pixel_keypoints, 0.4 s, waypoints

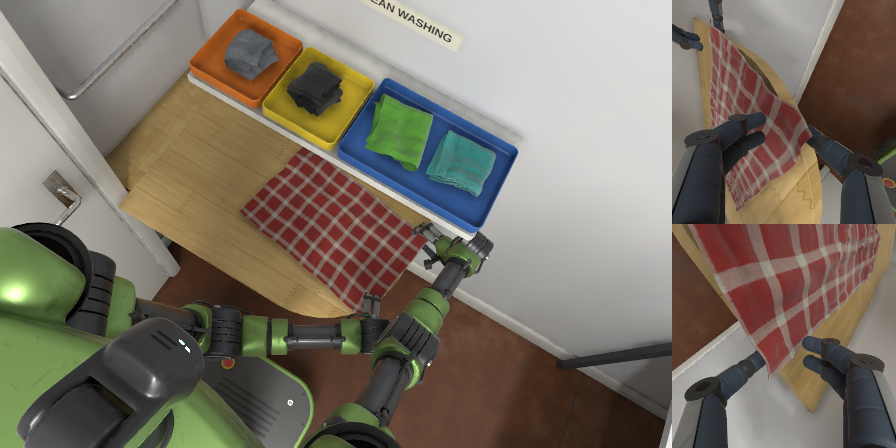R 249 43 1376, -49 -29 82, -33 -81 -49, 37, tips 0 -26 144, 12 28 146, -12 28 146. L 85 227 1284, 7 -38 92, -23 89 39, 37, tips 0 27 145, 12 -28 146, -12 -28 146. Base. Camera 1284, 11 -36 -93

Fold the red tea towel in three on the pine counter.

R613544501586532499583513502t500505502i500493501m500494501 L529666500528636498532615502t500494500i500507501m500507501 B500500500
